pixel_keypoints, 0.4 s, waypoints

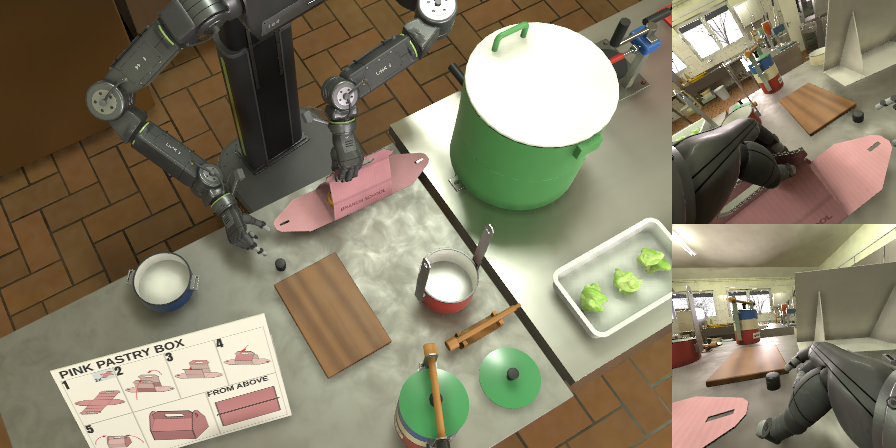R -172 39 1757, 79 47 41, -5 70 -71, 47, tips 12 -1 104, 12 80 105, 5 37 62, -8 34 55, -18 33 50. L 1 -115 1715, -22 54 81, -45 -80 41, 0, tips 13 -35 104, 17 -46 104, 3 -46 105, -10 -46 101, -23 -44 92. Base. Camera 1628, -1 -44 -90

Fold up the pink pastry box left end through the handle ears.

R401478501444498500442525503t500500500i499499500m500500500r500500500l500500500 L506385502495426504498436504t502479490i500513494m501506497r499501500l500500500 B500500500
